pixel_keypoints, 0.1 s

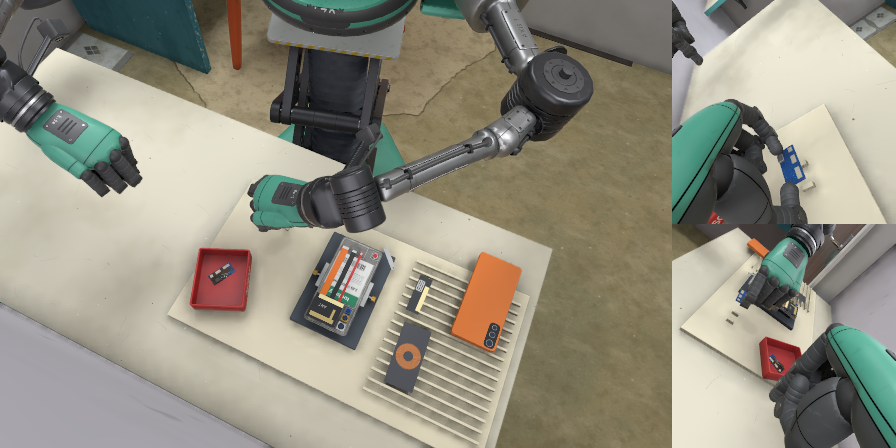R -292 -65 682, 16 51 85, 88 31 -35, 0, tips 21 44 80, 18 47 124, 6 44 74, -10 40 67, -23 39 60. L -81 -16 745, -8 34 94, 92 38 -6, 18, tips 17 -24 107, 17 -68 108, 7 -45 65, -10 -41 58, -22 -41 53. Base. Camera 720, 2 -43 -90

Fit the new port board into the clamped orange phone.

R245344501t500500500i500501501m500500500r500500500l500500500 L452427486459482488446477485t500497499i501505498m500501500r500500500l500500500
